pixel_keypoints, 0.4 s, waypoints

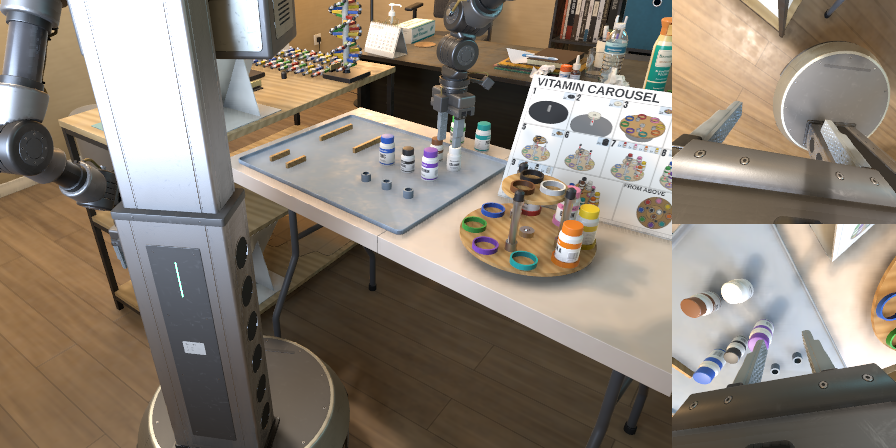R 277 -209 1352, 1 87 50, 43 45 -78, 50. L -480 106 1392, 7 81 58, 95 12 -28, 110. Base. Camera 1373, -3 -86 -51

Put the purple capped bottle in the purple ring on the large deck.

R598302529587365529603379530 L297504499332566500289556499 B500500500
